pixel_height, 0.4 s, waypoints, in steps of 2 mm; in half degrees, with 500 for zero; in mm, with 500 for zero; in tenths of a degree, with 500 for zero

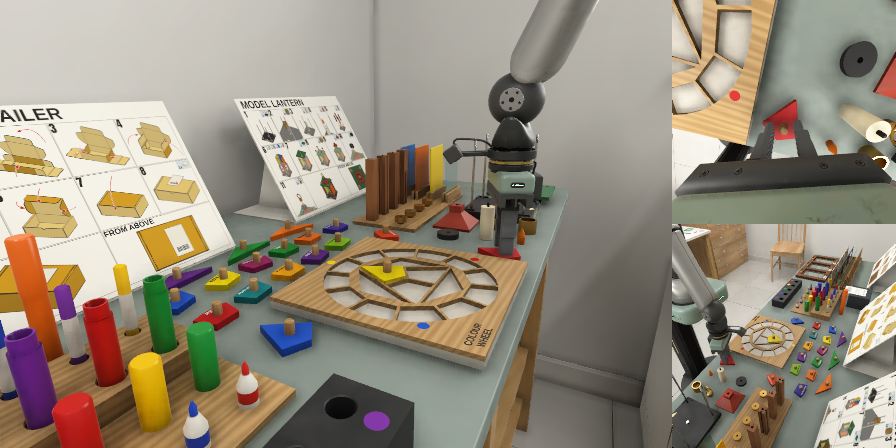R 264 234 635, 0 100 0, 18 0 98, 28. Base. Camera 1040, -1 29 96, 100 3 0

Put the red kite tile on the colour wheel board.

R503242403500500500472 B500500500
